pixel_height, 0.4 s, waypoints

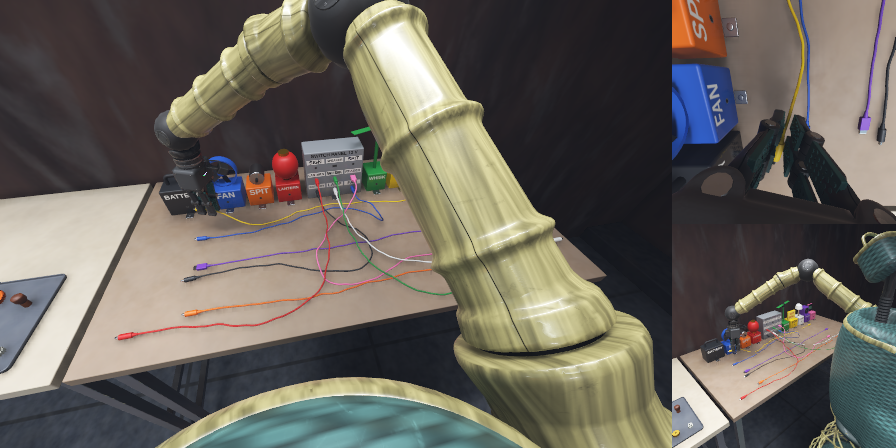R -366 502 581, -4 100 1, -12 1 -99, 11. Base. Head -13 44. Camera 590, 0 70 71, 100 0 0

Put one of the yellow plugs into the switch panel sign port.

R231192142499551500489 B500500500
